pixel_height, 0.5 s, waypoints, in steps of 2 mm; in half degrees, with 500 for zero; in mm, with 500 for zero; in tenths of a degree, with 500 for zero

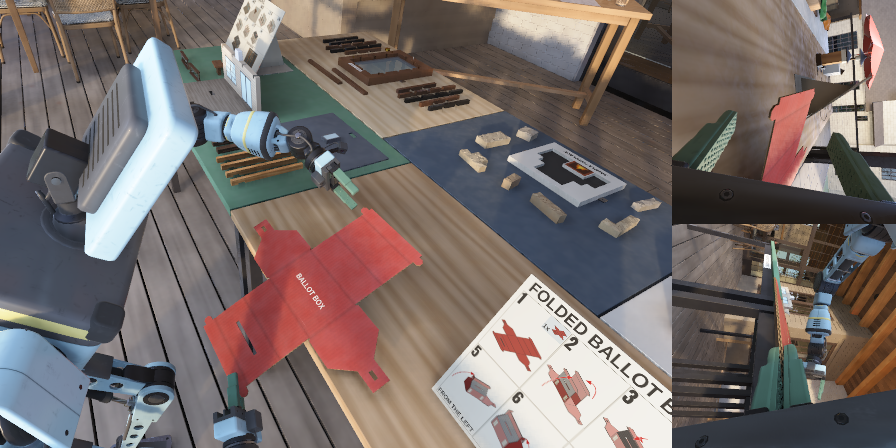R -151 855 483, -24 -13 96, -37 -90 -22, 3. L 92 656 887, 68 33 -65, -7 -86 -51, 90. Base. Camera 1587, 5 64 76, 100 -8 0

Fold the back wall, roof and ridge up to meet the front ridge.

R234379366500500500497 L370215455467517480467 B500500500
